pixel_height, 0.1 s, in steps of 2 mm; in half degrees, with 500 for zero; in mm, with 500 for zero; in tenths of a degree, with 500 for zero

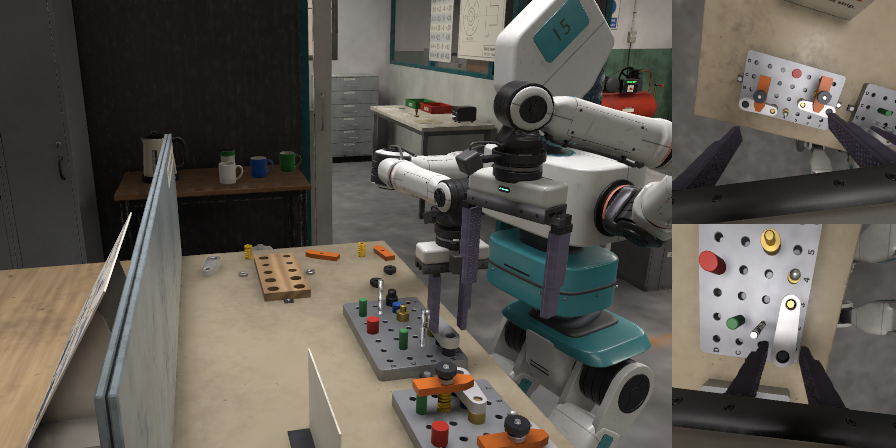R 216 543 1070, 0 100 1, 98 0 22, 46. L 241 350 792, 0 100 0, -59 0 81, 128. Base. Camera 1476, 0 30 95, 100 0 0

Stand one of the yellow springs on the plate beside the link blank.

R448299492 L506290563 B500500500
